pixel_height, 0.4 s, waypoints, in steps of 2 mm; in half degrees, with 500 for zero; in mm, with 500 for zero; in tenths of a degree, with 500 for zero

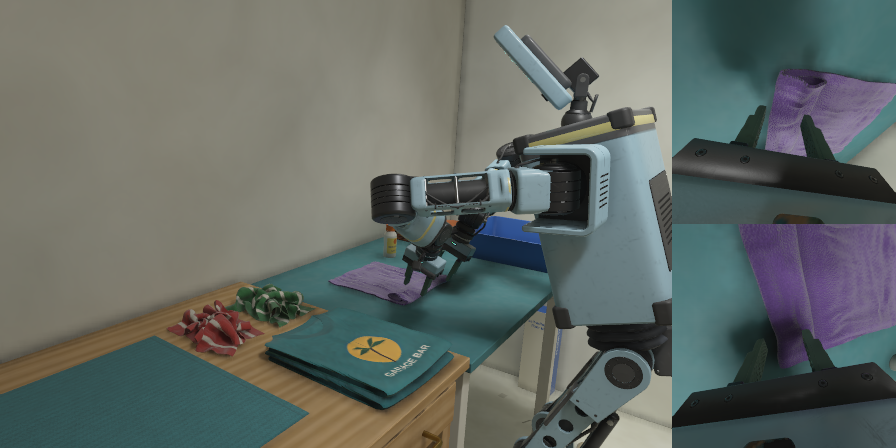R 342 533 1565, -39 92 7, -73 -36 59, 50. L 242 532 1433, -14 92 37, -74 -35 57, 50. Base. Camera 1381, 0 24 97, 100 -2 0

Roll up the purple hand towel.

R439272423500500500500 L414286423500500500500 B500500500
